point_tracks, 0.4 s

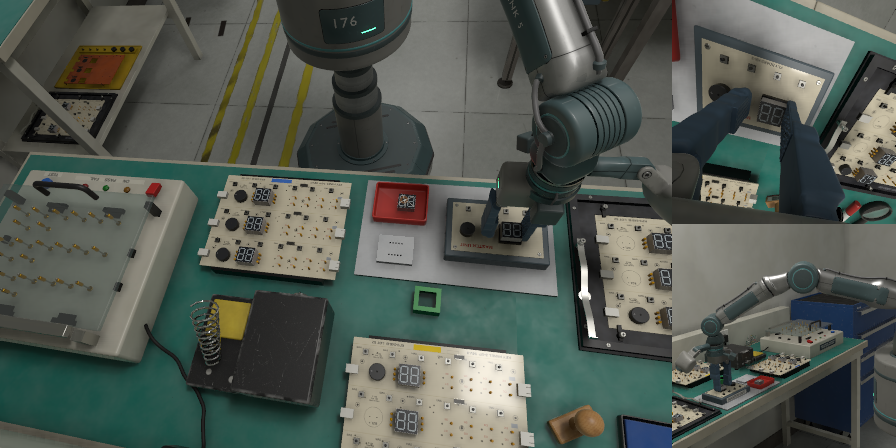R 293 8 656, 13 46 88, 98 8 -19, 41. Camera 670, -13 -46 -88
0: (544.6, 187.1, 0.551)
1: (500.5, 226.4, 0.662)
2: (541.4, 229.5, 0.650)

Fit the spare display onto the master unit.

0: (547.6, 180.8, 0.537)
1: (502.2, 222.0, 0.648)
2: (544.0, 225.0, 0.637)
